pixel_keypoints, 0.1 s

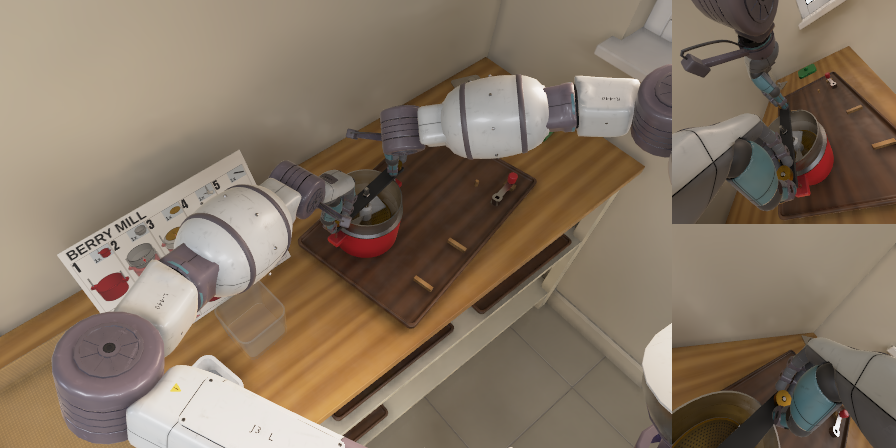R 140 -146 1273, 1 57 82, 28 -79 54, 23, tips 21 35 153, 33 78 154, 9 78 154. L 0 -12 1186, 1 57 82, -44 74 -51, 22, tips 23 -36 153, 34 -78 154, 9 -80 154. Base. Camera 1146, -2 -57 -82

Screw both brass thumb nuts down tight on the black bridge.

R561351500555412504560400496t501505499i500498499m500497499 L498439501495496505502485497t497494498i500501499m500503499 B500500500
